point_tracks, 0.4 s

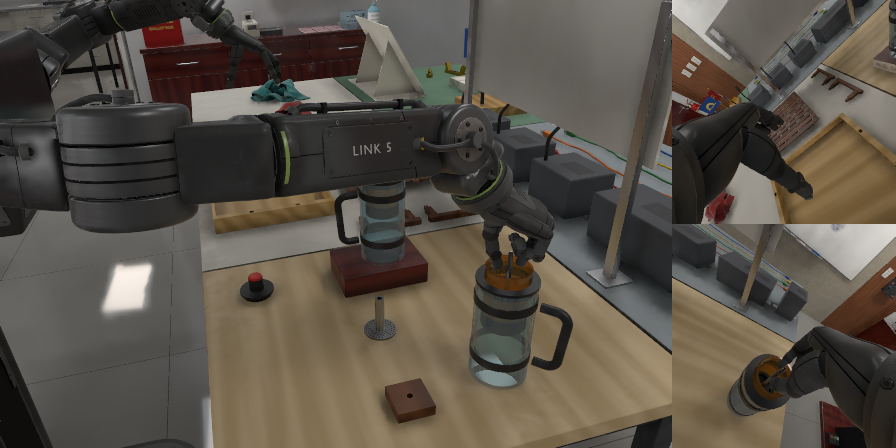R 211 42 640, 4 81 59, 100 -8 4, 8, tips 12 25 105, 13 54 105, 6 37 61, -8 33 54, -18 33 48. L -175 -303 1121, 5 88 47, -97 15 -18, 81, tips 13 10 103, 18 -89 104, 3 -90 105, -11 -90 102, -24 -88 86. Base. Camera 1328, -5 -88 -47
0: (526.2, 172.5, 0.569)
1: (497.8, 258.9, 0.639)
2: (520.4, 256.9, 0.640)
3: (0.012, 0.025, 0.105)
4: (0.013, 0.054, 0.105)
5: (0.006, 0.037, 0.061)
6: (-0.008, 0.033, 0.054)
7: (-0.018, 0.033, 0.048)
10: (245.3, 20.5, 1.066)
11: (228.7, 82.9, 1.112)
12: (276.1, 78.1, 1.130)
13: (0.013, 0.010, 0.103)
14: (0.018, -0.089, 0.104)
15: (0.003, -0.090, 0.105)
16: (-0.011, -0.090, 0.102)
17: (-0.024, -0.088, 0.086)
base: (0.000, 0.000, 0.000)

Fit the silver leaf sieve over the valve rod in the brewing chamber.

0: (527.7, 161.0, 0.563)
1: (499.0, 249.4, 0.633)
2: (521.4, 247.5, 0.634)
4: (0.012, 0.054, 0.106)
5: (0.005, 0.037, 0.062)
6: (-0.008, 0.033, 0.055)
7: (-0.018, 0.033, 0.050)
10: (245.2, 20.5, 1.065)
11: (228.7, 82.9, 1.112)
12: (276.0, 78.1, 1.130)
